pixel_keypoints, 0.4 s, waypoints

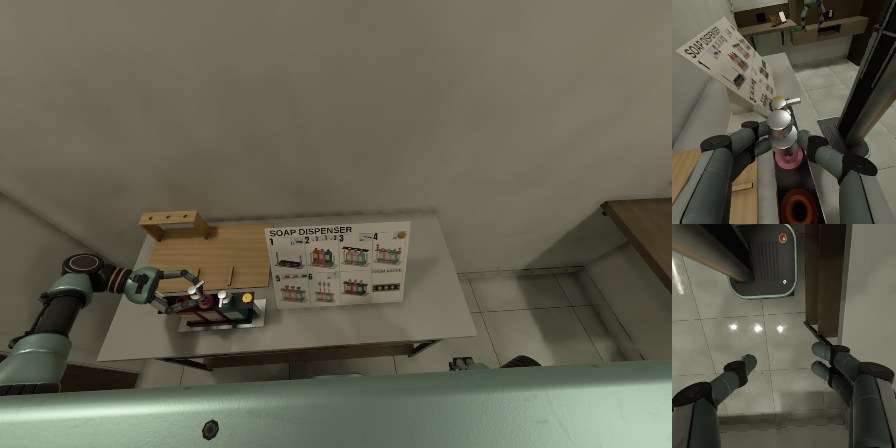R 299 391 613, 0 56 83, -5 -83 56, 60, tips 0 -39 145, 12 38 146, -12 38 146. L -375 185 690, 86 30 41, -12 90 -41, 22, tips 0 22 145, 12 -15 146, -12 -20 146. Base. Camera 1685, 0 -56 -83

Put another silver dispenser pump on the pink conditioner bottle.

R649743500632780496620715503t500500500i500501500m500501500 L307589504357612509360596500t500486495i500509497m500516494 B500500500
